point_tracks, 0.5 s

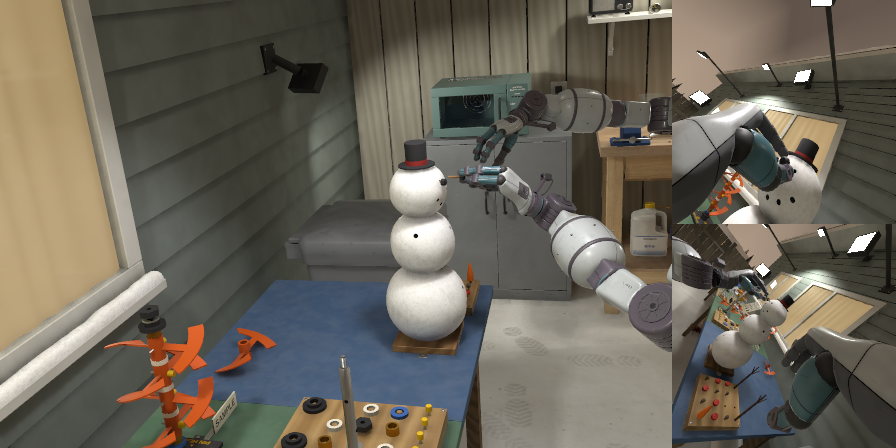R 480 -197 2193, -44 89 12, -60 -20 -77, 78, tips 21 9 153, 30 107 154, 6 107 154. L 329 -119 1777, -93 -15 35, 28 34 90, 4, tips 21 -41 153, 24 -75 155, 9 -56 79. Base. Camera 914, -10 -94 -32
0: (506.4, 125.4, 2.179)
1: (494.9, 164.2, 2.231)
2: (481.3, 155.8, 2.155)
3: (0.021, 0.009, 0.153)
4: (0.030, 0.107, 0.154)
5: (0.006, 0.107, 0.154)
10: (512.8, 182.0, 1.736)
11: (465.4, 177.8, 1.788)
12: (464.3, 174.0, 1.767)
13: (0.021, -0.041, 0.153)
14: (0.024, -0.075, 0.155)
15: (0.009, -0.056, 0.079)
base: (0.000, 0.000, 0.000)

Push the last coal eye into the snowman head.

0: (506.3, 125.6, 2.180)
1: (494.8, 164.4, 2.232)
2: (481.2, 156.0, 2.156)
3: (0.021, 0.008, 0.153)
5: (0.006, 0.106, 0.154)
10: (501.1, 181.2, 1.748)
11: (454.0, 176.5, 1.797)
12: (453.1, 173.3, 1.779)
13: (0.021, -0.049, 0.150)
14: (0.025, -0.068, 0.152)
